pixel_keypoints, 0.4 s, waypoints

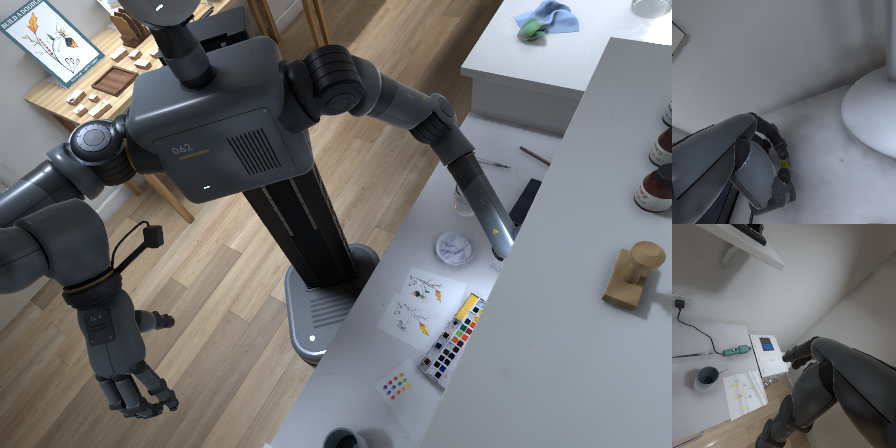R -242 194 594, 22 52 82, 17 81 -56, 96, tips 17 -13 122, 29 106 123, 6 107 125, -18 107 121. L 578 135 1038, 21 52 82, -98 7 21, 3, tips 17 -30 108, 25 -57 109, 6 -44 70, -13 -41 63. Base. Camera 1796, -22 -52 -82

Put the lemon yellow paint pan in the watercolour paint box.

R273665500 L736535491720570491727570492t500498500i500503499m500500501r500500500 B500500500
